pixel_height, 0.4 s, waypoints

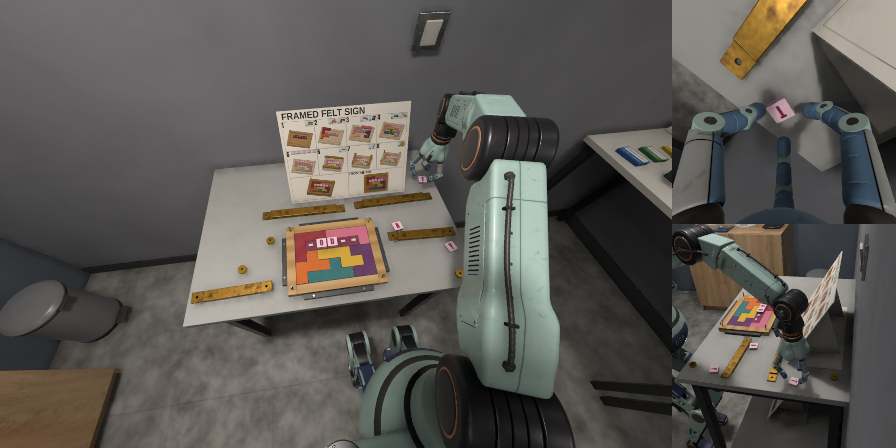R 333 614 610, 0 100 1, -42 -1 91, 48, tips 0 -32 146, 28 16 147, -28 16 146. Base. Camera 656, 0 85 53, 100 0 0

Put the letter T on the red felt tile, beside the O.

R422178016500499500499t500500500i500500500m500500500 B500500500
